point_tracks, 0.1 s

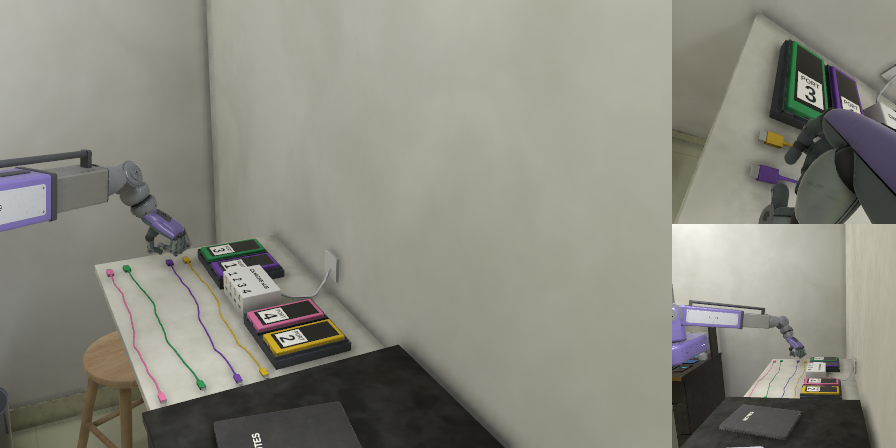R -421 82 1697, -17 91 37, 98 12 15, 8, tips 17 29 104, 18 67 105, 6 36 87, -9 32 78, -18 32 70. Base. Camera 781, 3 -92 -39
0: (170.0, 211.5, 1.652)
1: (160.5, 255.1, 1.695)
2: (172.0, 256.4, 1.699)
3: (0.017, 0.029, 0.104)
4: (0.018, 0.067, 0.105)
5: (0.006, 0.036, 0.087)
6: (-0.009, 0.032, 0.078)
7: (-0.018, 0.032, 0.070)
base: (0.000, 0.000, 0.000)

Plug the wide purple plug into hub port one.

0: (171.2, 213.2, 1.654)
1: (161.6, 257.5, 1.692)
2: (173.2, 257.9, 1.701)
3: (0.018, 0.028, 0.104)
5: (0.006, 0.037, 0.087)
6: (-0.009, 0.031, 0.077)
7: (-0.018, 0.032, 0.071)
